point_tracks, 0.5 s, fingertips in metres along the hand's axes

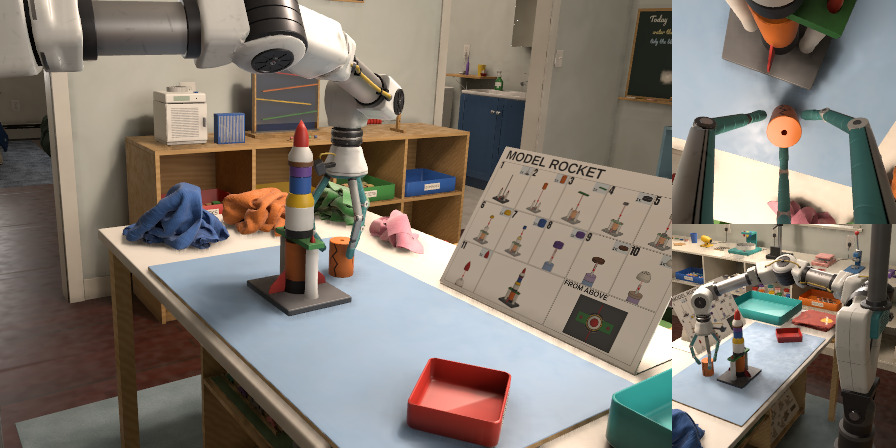R 11 46 1267, -4 96 27, -38 -26 89, 61, tips 0 -37 200, 32 18 199, -32 18 200. Camera 456, 4 -96 -27
0: (343.6, 186.6, 1.235)
1: (349.1, 252.4, 1.232)
2: (333.0, 240.2, 1.303)
3 thumb: (0.000, -0.037, 0.200)
4 index: (0.032, 0.018, 0.199)
5 middle: (-0.032, 0.018, 0.200)

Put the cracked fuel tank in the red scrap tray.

0: (343.3, 189.7, 1.237)
1: (347.8, 254.4, 1.239)
2: (334.0, 243.8, 1.300)
3 thumb: (0.000, -0.028, 0.200)
4 index: (0.025, 0.014, 0.199)
5 middle: (-0.027, 0.016, 0.200)
